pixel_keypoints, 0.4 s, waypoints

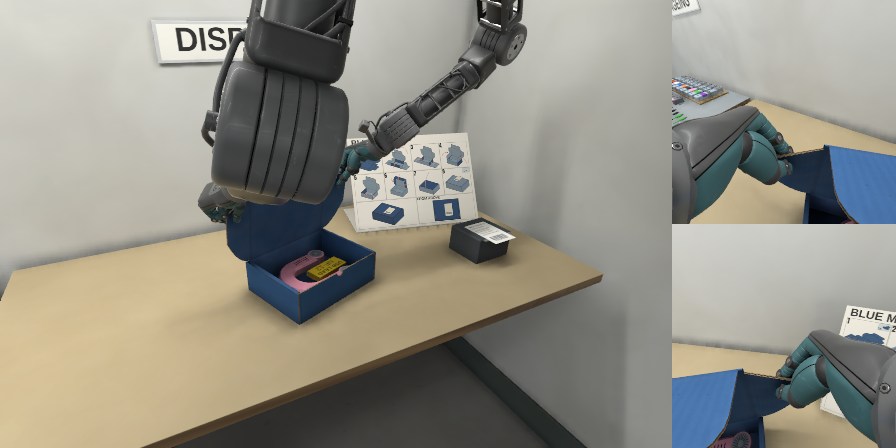R 7 -114 1074, -50 82 27, -29 -45 84, 0, tips 13 39 124, 24 48 125, 7 53 126, -10 43 55. L -219 -16 861, 8 55 83, 97 15 -20, 0, tips 13 -40 123, 26 -47 125, 4 -55 126, -10 -43 56. Base. Camera 577, 0 -90 -43

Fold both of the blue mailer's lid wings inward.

R529382473504440488503435489t509535481i494483492m497479487r500500500 L394439494408491499399490494t509465481i493512494m501516491r500500500 B500500500
